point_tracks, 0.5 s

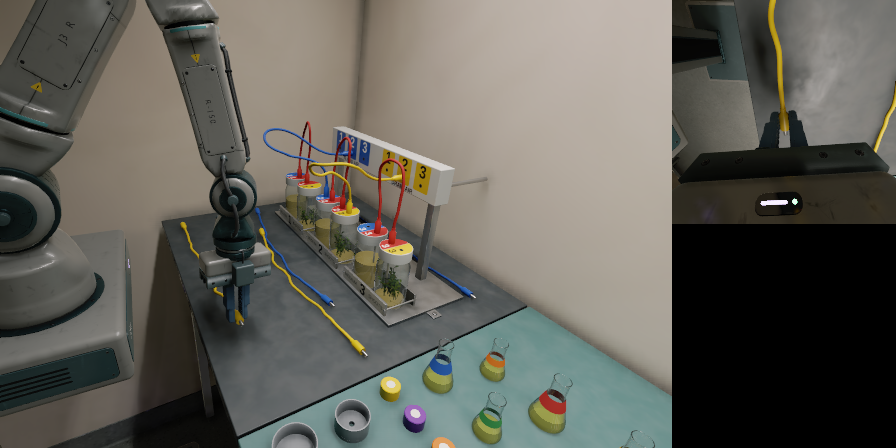R -179 160 662, -7 94 34, 82 -13 55, 12. Base. Camera 495, 6 -90 -43
0: (234.5, 250.7, 0.622)
1: (227.0, 313.9, 0.653)
2: (244.3, 309.1, 0.671)
base: (0.000, 0.000, 0.000)

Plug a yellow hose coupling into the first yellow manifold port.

0: (250.4, 176.4, 0.626)
1: (245.5, 241.7, 0.663)
2: (254.4, 238.8, 0.678)
